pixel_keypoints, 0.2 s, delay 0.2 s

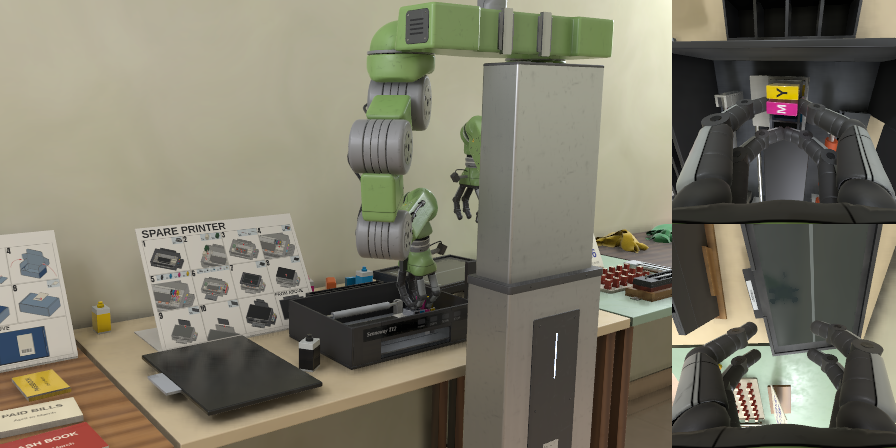R 410 -22 2155, 0 98 17, -56 -14 81, 59, tips 18 -37 146, 18 37 146, -18 36 146, -18 -37 147. L 198 193 1765, 4 92 38, 55 30 -78, 25, tips 18 19 146, 18 -22 146, -18 -4 141, -18 5 141. Base. Camera 567, 0 -99 -17

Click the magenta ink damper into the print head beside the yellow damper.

R637428500646490498625485501t500500500i500500500m500500500r500500500 L579560500583629503575622497t500462478i501552466m500532475r500467475 B500500500
